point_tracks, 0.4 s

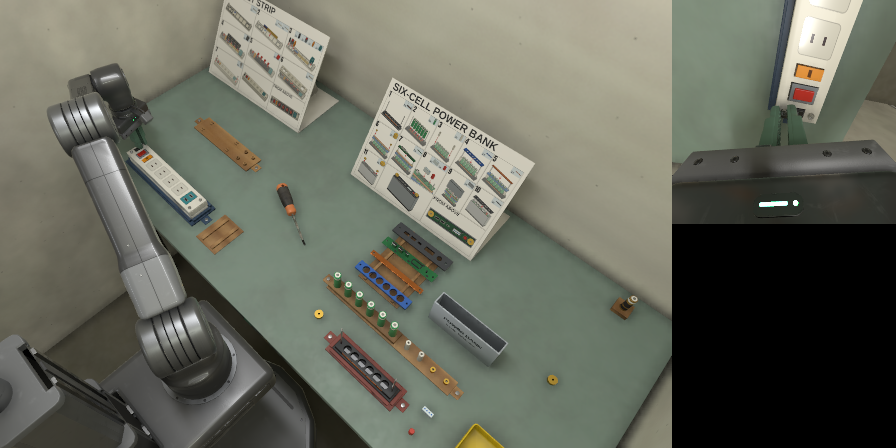R -565 -236 1421, -1 55 84, -46 74 -49, 8. Base. Camera 1944, 1 -54 -84
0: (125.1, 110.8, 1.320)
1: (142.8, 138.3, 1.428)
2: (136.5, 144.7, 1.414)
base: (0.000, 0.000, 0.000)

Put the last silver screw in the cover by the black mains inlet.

0: (125.2, 111.4, 1.321)
1: (146.5, 138.2, 1.429)
2: (133.0, 145.3, 1.414)
